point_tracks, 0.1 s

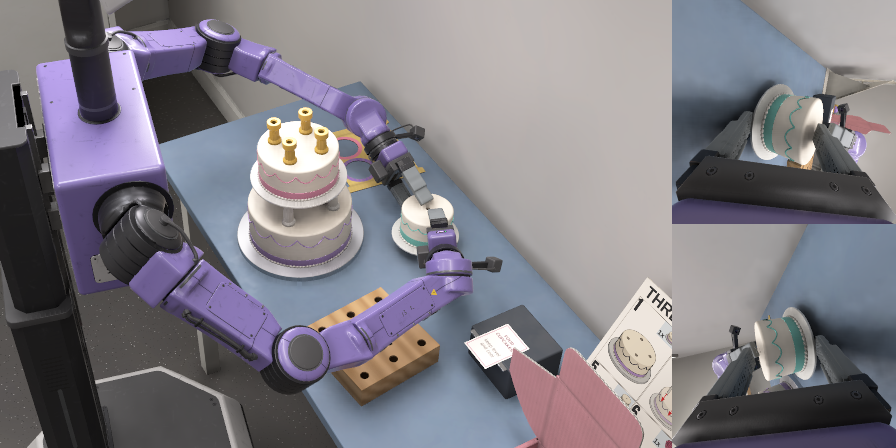R 193 24 2021, 0 -33 95, 12 94 32, 85. L 162 -38 2100, 51 84 -16, 16 -28 -95, 86. Base. Camera 1474, 1 -72 -69
0: (443.3, 258.5, 1.907)
1: (434.5, 209.7, 2.004)
2: (439.5, 261.5, 2.038)
10: (385.8, 152.7, 2.119)
11: (424.0, 195.4, 2.050)
12: (411.2, 211.3, 2.150)
base: (0.000, 0.000, 0.000)

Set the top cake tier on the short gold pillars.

0: (442.9, 254.9, 1.905)
1: (434.1, 206.4, 2.002)
2: (439.2, 257.9, 2.035)
10: (386.3, 151.8, 2.113)
11: (424.6, 194.1, 2.043)
12: (412.0, 210.6, 2.142)
base: (0.000, 0.000, -0.001)
